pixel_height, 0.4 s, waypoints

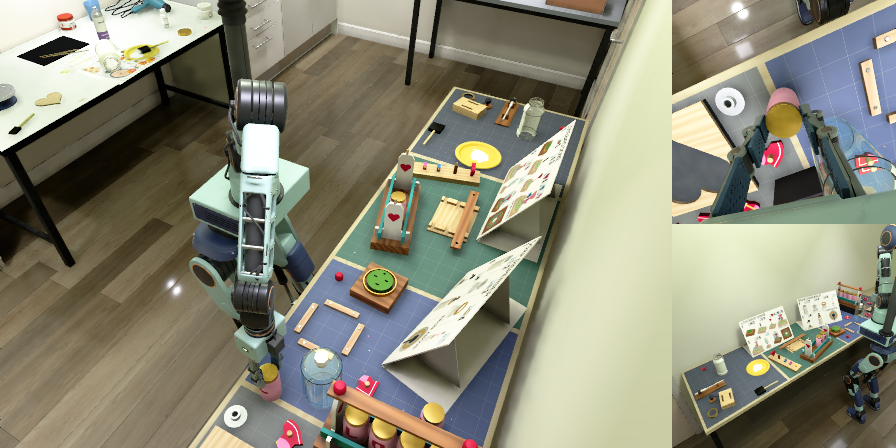R -149 1037 579, 0 100 0, 58 0 81, 46. Base. Camera 1141, 1 70 72, 100 -1 0

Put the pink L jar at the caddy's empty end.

R268360141500501500490 B500500500
